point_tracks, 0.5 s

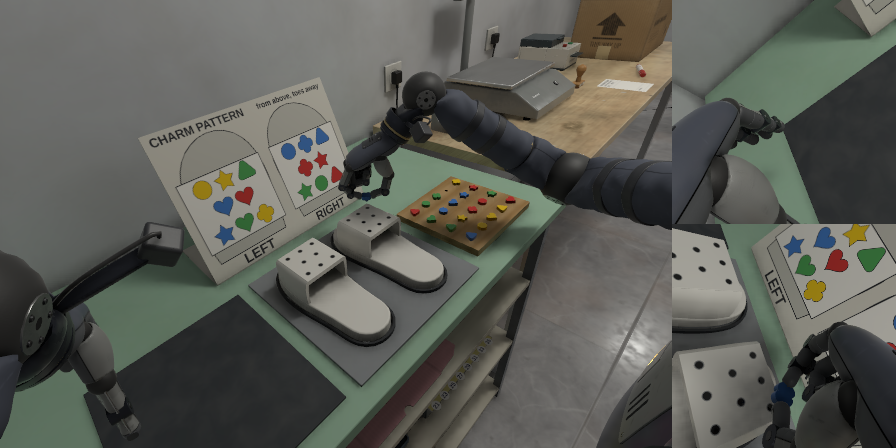R 60 -50 733, 8 81 58, -100 5 6, 7, tips 18 31 106, 18 61 108, 6 44 65, -10 42 58, -22 41 52. L -225 158 364, 10 81 58, 68 37 -63, 96, tips 15 12 123, 21 -103 125, 4 -106 126, -13 -107 121, -28 -104 102. Camera 491, -10 -81 -58
0: (363.2, 141.9, 0.663)
1: (371.7, 197.7, 0.733)
2: (358.4, 198.4, 0.734)
3: (0.018, 0.031, 0.106)
4: (0.018, 0.061, 0.108)
5: (0.006, 0.044, 0.065)
6: (-0.010, 0.042, 0.058)
7: (-0.022, 0.041, 0.052)
10: (40.3, 298.8, 0.294)
11: (127.5, 423.7, 0.327)
12: (93.5, 347.8, 0.400)
13: (0.015, 0.012, 0.123)
14: (0.021, -0.103, 0.125)
15: (0.004, -0.106, 0.126)
16: (-0.013, -0.107, 0.121)
17: (-0.028, -0.104, 0.102)

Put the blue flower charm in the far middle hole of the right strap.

0: (354.2, 145.7, 0.654)
1: (362.6, 201.9, 0.723)
2: (350.9, 202.5, 0.725)
3: (0.018, 0.032, 0.105)
4: (0.018, 0.058, 0.107)
6: (-0.010, 0.041, 0.058)
7: (-0.021, 0.041, 0.052)
10: (40.8, 298.4, 0.294)
11: (127.9, 423.3, 0.327)
12: (93.9, 347.5, 0.400)
14: (0.021, -0.105, 0.125)
15: (0.004, -0.107, 0.126)
